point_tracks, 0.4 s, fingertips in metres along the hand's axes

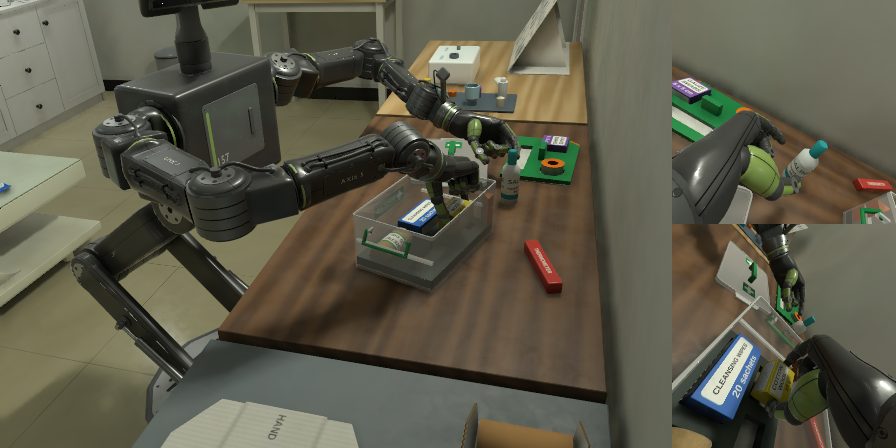R 219 -30 1150, 34 79 51, 56 -60 56, 34, tips 15 13 124, 15 79 125, 6 45 62, -10 42 56, -22 42 51. L 339 -140 1300, 21 81 -55, -98 16 -14, 33, tips 15 -14 124, 15 -80 125, 6 -44 75, -10 -40 66, -21 -39 60. Base. Camera 1396, -6 -87 -49
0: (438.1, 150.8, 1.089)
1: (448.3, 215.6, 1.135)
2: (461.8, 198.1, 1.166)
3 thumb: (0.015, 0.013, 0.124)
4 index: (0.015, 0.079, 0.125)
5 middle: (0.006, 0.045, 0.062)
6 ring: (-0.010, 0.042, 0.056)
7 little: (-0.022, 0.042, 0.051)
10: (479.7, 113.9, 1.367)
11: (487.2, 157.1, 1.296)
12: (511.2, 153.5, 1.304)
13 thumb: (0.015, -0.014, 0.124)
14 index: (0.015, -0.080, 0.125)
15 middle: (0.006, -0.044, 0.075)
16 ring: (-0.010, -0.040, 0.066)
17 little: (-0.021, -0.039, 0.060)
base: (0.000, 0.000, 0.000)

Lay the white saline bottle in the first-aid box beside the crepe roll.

0: (437.6, 151.7, 1.091)
1: (450.0, 213.8, 1.141)
2: (459.6, 201.2, 1.163)
3 thumb: (0.016, 0.022, 0.123)
4 index: (0.016, 0.071, 0.124)
5 middle: (0.006, 0.045, 0.063)
6 ring: (-0.010, 0.043, 0.056)
7 little: (-0.021, 0.041, 0.051)
10: (480.3, 114.6, 1.366)
11: (487.9, 157.9, 1.296)
12: (511.9, 154.3, 1.303)
14 index: (0.015, -0.079, 0.125)
15 middle: (0.006, -0.043, 0.074)
17 little: (-0.021, -0.040, 0.060)
